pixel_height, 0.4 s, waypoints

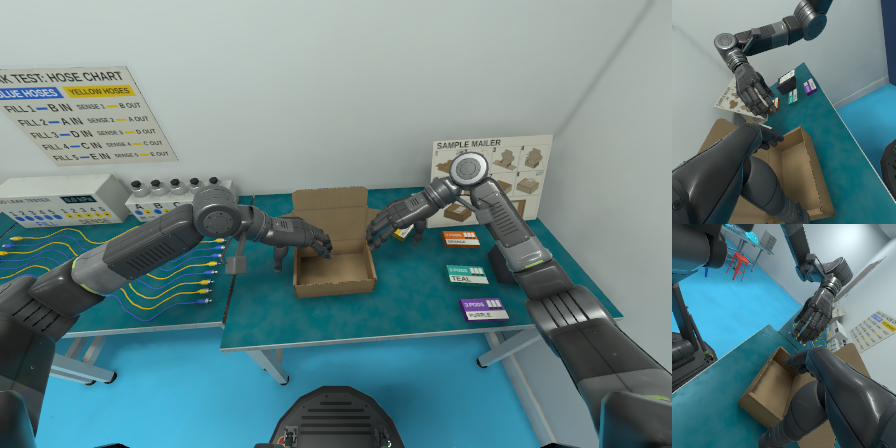R 141 472 364, -15 99 -4, -96 -16 -21, 96, tips 15 -12 123, 21 106 124, 4 106 125, -12 107 122, -28 103 103. L -76 468 311, 10 99 4, -95 11 -28, 96, tips 15 12 123, 21 -105 124, 4 -107 126, -13 -107 122, -28 -103 103. Base. Head 0 47. Camera 676, 0 74 67, 100 0 0

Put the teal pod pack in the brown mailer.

R392242204500500500500t500500500i500500500r499500500l500501500 L301260207500500500500i500500500m500500500r500500500l500499499 B496467531
